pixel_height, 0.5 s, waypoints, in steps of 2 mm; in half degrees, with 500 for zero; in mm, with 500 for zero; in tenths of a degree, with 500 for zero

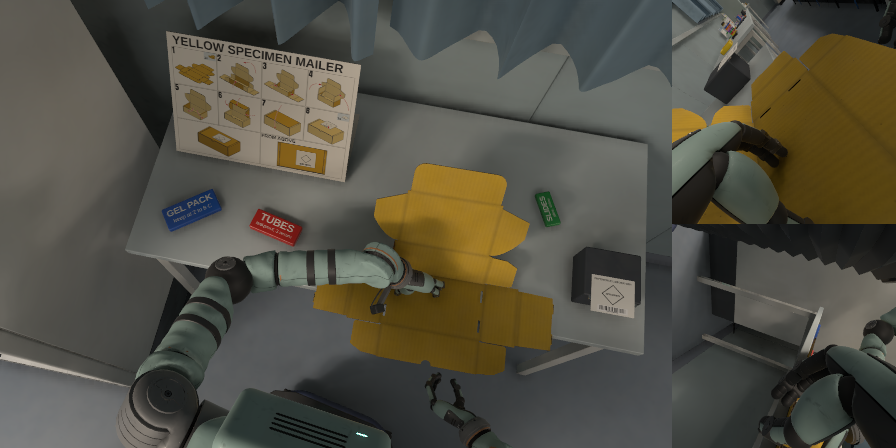R 240 1283 116, 15 53 84, -98 -3 19, 19, tips 13 24 104, 18 55 105, 4 57 105. L 182 1256 306, 1 100 1, -100 1 0, 70, tips 13 3 104, 18 -81 105, 3 -79 105. Base. Camera 2070, 0 94 35, 100 0 0

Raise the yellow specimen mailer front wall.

R443368385500500500491t501508498i500494499m500495499 L415293403499500502502t500498501i500500500m502493502 B500500500
